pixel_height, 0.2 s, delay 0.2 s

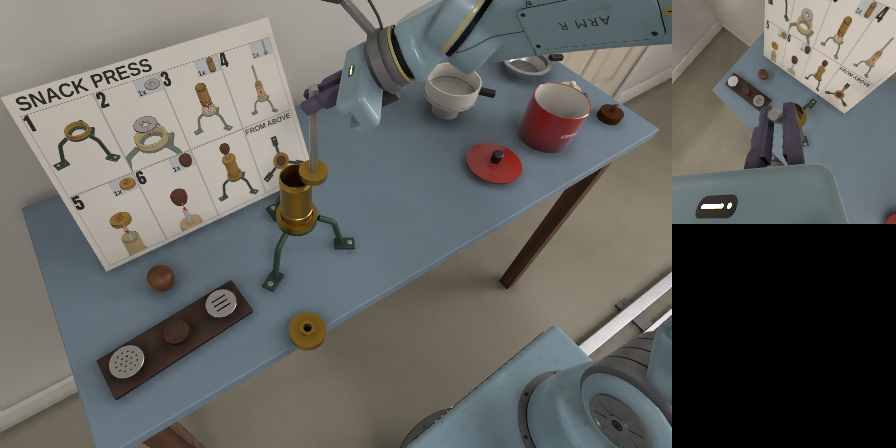R -9 343 438, -80 59 10, 12 0 99, 11. Camera 678, 4 81 59, 100 -5 0

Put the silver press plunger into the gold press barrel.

R293097326500500500489
